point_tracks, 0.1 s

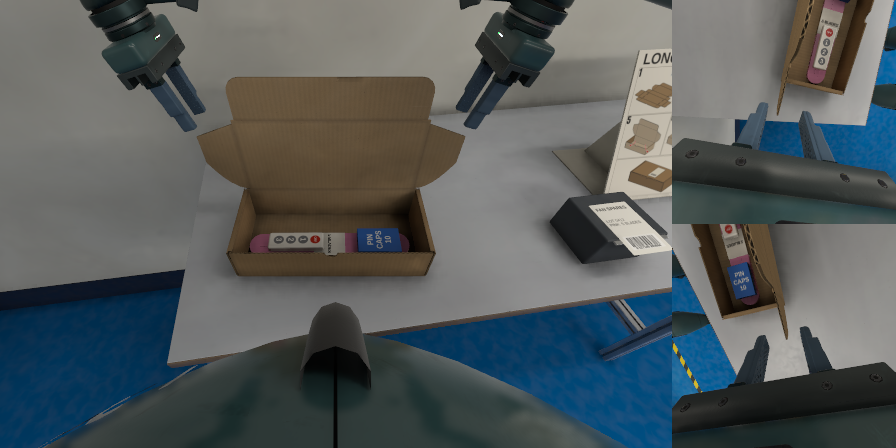R 212 -178 486, -27 62 73, 0 -76 65, 40. L -228 -173 483, 27 62 73, 0 76 -65, 40. Base. Head 0 50. Camera 499, 0 -64 -77
0: (522.6, 28.1, 0.398)
1: (473.9, 121.0, 0.466)
2: (463.3, 101.2, 0.505)
10: (133.2, 30.5, 0.395)
11: (184.4, 123.5, 0.463)
12: (196.1, 103.4, 0.502)
base: (0.000, 0.000, 0.000)
head: (-0.001, 0.872)

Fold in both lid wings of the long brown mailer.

0: (522.3, 27.9, 0.397)
1: (473.6, 120.9, 0.466)
2: (463.0, 101.1, 0.505)
10: (133.3, 31.2, 0.395)
11: (184.7, 123.9, 0.464)
12: (196.3, 103.8, 0.503)
